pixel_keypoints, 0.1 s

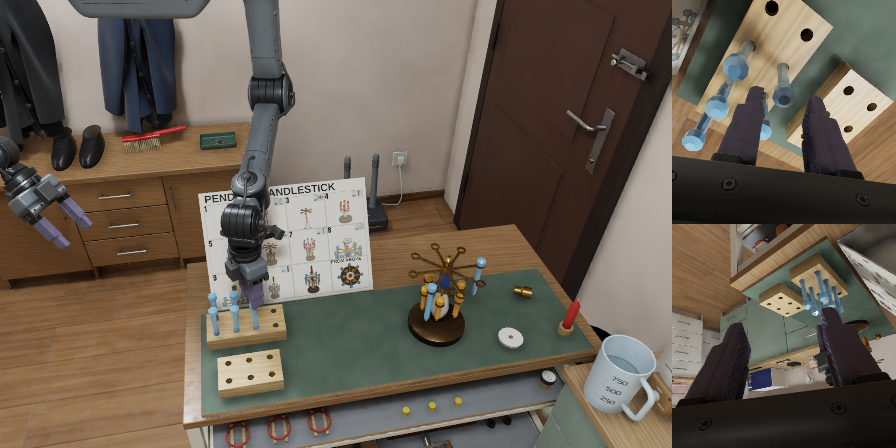R -556 19 1109, 57 75 35, 32 -59 74, 60. L -188 163 1176, 1 80 59, 58 48 -65, 34. Base. Camera 1016, 2 -78 -63

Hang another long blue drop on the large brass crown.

R195447500 L411555511423626510411605509 B500500500
